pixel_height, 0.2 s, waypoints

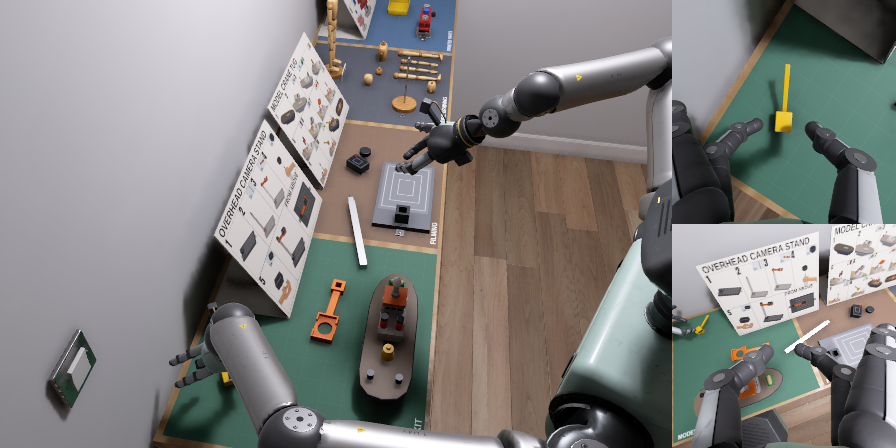R 155 800 968, -64 70 31, 43 -1 90, 24, tips 0 -21 145, 23 98 133, 0 20 146, -23 102 129. L -220 1102 673, -16 92 36, 94 4 33, 49, tips 0 34 145, 23 -102 129, 0 -32 147, -23 -100 131. Base. Camera 1188, 1 72 70, 100 -1 0

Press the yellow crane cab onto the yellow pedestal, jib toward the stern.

R405160388500500500501t500500500i500504497m500501500r500500500 L226366062500500500499t500500500i500500501m500500500r500497497 B500500500
